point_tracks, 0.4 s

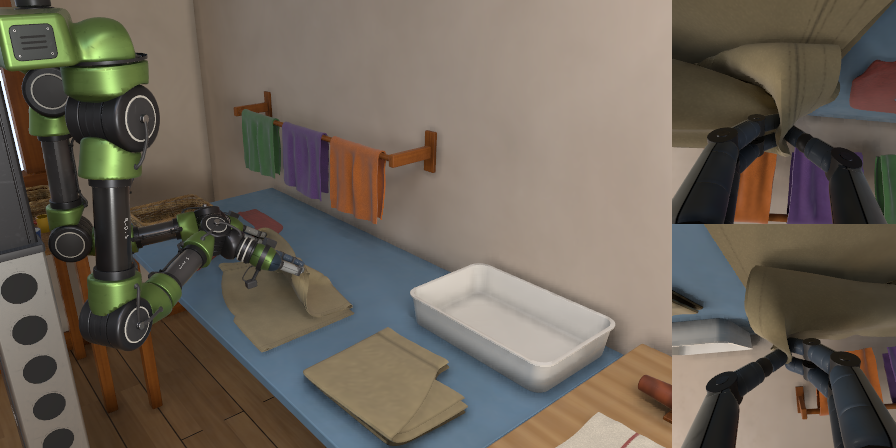R -92 112 1494, 69 29 66, -59 -29 75, 0, tips 0 -5 140, 12 9 145, -12 8 144. L -231 38 1808, 69 29 66, -60 -29 75, 0, tips 0 6 142, 12 -9 144, -12 -9 145. Base. Camera 811, -3 -93 -38
0: (261.4, 255.6, 1.414)
1: (300.6, 269.1, 1.486)
2: (296.2, 266.3, 1.501)
3: (0.000, -0.005, 0.140)
4: (0.012, 0.009, 0.145)
5: (-0.012, 0.008, 0.144)
10: (226.9, 224.3, 1.728)
11: (257.4, 234.6, 1.815)
12: (260.6, 236.6, 1.800)
13: (0.000, 0.006, 0.142)
14: (0.012, -0.009, 0.144)
15: (-0.012, -0.009, 0.145)
base: (0.000, 0.000, 0.000)

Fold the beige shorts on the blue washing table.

0: (246.0, 278.8, 1.408)
1: (286.5, 290.4, 1.479)
2: (282.3, 287.4, 1.494)
3: (0.000, 0.012, 0.131)
4: (0.012, -0.009, 0.136)
5: (-0.012, -0.008, 0.136)
10: (221.9, 233.0, 1.727)
11: (252.9, 242.2, 1.814)
12: (256.2, 244.2, 1.799)
13: (0.000, -0.013, 0.130)
14: (0.012, 0.008, 0.137)
15: (-0.012, 0.008, 0.136)
